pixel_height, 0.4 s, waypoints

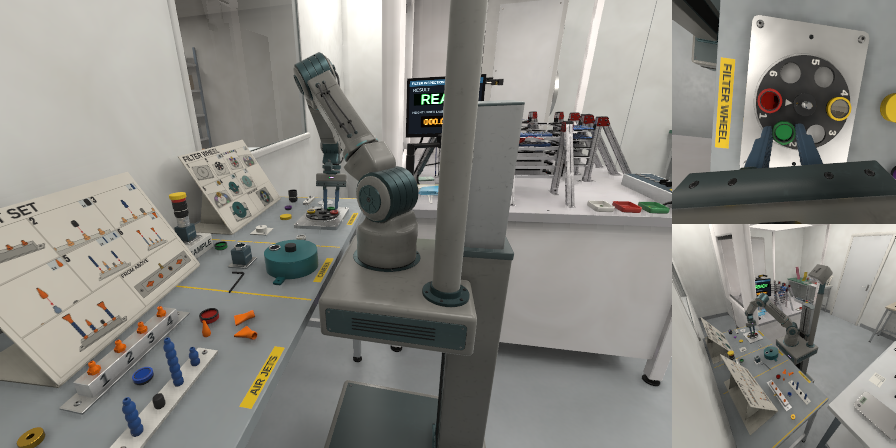R -37 383 1201, -7 97 -21, -100 -6 3, 29. Base. Camera 420, -2 35 93, 100 5 0

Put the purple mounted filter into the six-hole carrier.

R330205038501500500515 B500500500
